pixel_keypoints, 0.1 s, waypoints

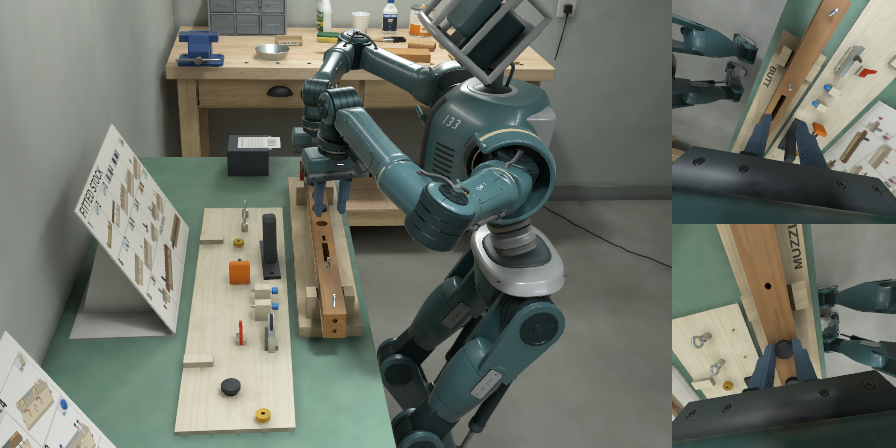R -46 -105 1823, -3 89 46, 100 -1 9, 24. L -11 -31 1457, -9 82 56, -94 12 -32, 35. Base. Camera 1733, 3 -88 -47

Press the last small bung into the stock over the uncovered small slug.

R480359500467431499492430500 L498390500 B500500500
